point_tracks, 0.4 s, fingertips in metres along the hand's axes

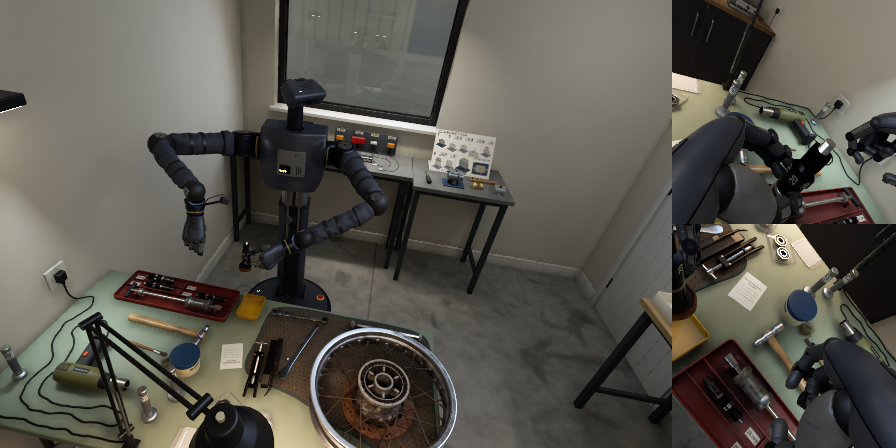R -500 91 1396, -14 66 74, 10 75 -65, 18, tips 17 24 106, 17 70 108, 7 44 74, -10 40 66, -21 40 59. L -329 119 1385, -94 11 33, 23 -51 83, 18, tips 15 -31 124, 24 -64 125, 8 -64 125, -10 -43 56, -22 -42 51. Base. Camera 1157, 11 -83 -54
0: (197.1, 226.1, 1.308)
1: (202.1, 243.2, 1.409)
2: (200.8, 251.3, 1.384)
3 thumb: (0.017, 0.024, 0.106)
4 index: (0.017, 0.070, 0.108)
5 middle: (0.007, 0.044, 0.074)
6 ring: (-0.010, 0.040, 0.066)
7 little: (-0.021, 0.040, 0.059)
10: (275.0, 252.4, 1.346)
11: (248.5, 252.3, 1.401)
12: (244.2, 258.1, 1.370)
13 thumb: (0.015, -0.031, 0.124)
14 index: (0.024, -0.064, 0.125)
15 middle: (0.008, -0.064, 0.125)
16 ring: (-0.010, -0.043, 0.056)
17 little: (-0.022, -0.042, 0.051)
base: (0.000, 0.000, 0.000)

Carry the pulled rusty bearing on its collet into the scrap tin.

0: (197.3, 225.9, 1.308)
1: (202.3, 243.0, 1.409)
2: (201.0, 251.1, 1.384)
4 index: (0.017, 0.071, 0.107)
10: (273.0, 260.0, 1.354)
11: (246.6, 260.2, 1.407)
12: (243.7, 263.7, 1.388)
13 thumb: (0.020, -0.067, 0.107)
14 index: (0.020, -0.042, 0.116)
15 middle: (0.006, -0.046, 0.116)
